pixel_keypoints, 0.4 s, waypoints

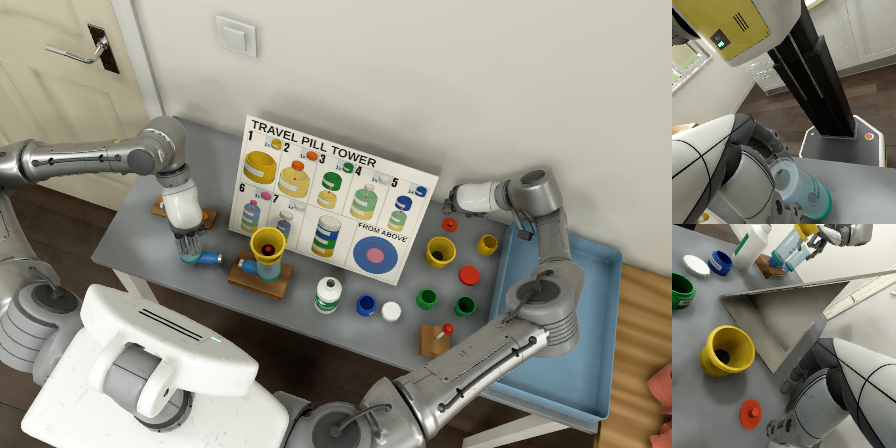R 293 -26 1341, -6 20 98, -99 -14 -3, 21, tips 14 25 134, 16 76 136, 7 47 80, -11 43 71. L -320 27 1196, -11 44 89, -40 -84 36, 41, tips 13 -18 134, 27 -75 135, 7 -76 134, -11 -46 60. Camera 2070, 9 -44 -89

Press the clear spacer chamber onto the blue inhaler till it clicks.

R636464501630484501610480501t500500500i500500500m500500500r500500500 L342483513347507509354535514t504463489i497517496m499516495r500501500
